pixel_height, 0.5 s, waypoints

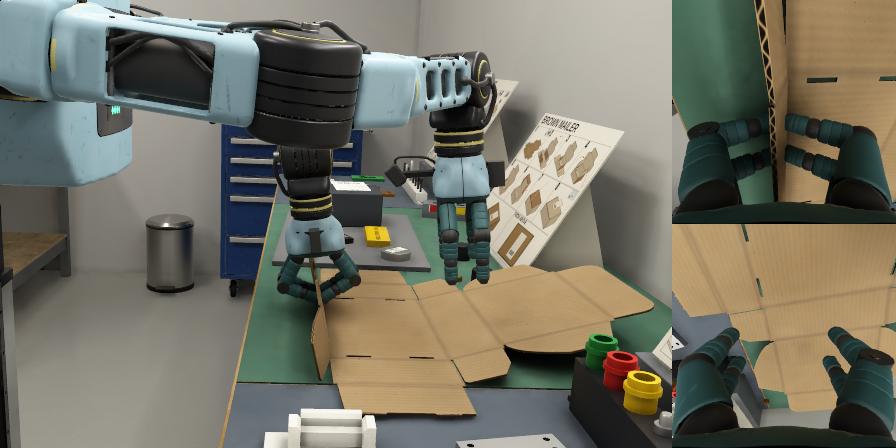R 169 237 869, 11 99 -1, 8 0 100, 93, tips 18 -55 131, 19 54 131, -19 54 132, -19 -54 132. L -6 347 993, 13 99 1, 99 -13 7, 0, tips 19 6 107, 19 -7 108, -19 -7 108, -19 6 108. Base. Camera 357, 1 22 98, 100 -4 0

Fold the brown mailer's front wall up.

R462259120500500500501t500500500i500500500m500500500r500500500 L319305009500500500534t500520503i500479502m500479502r500522502 B500500500
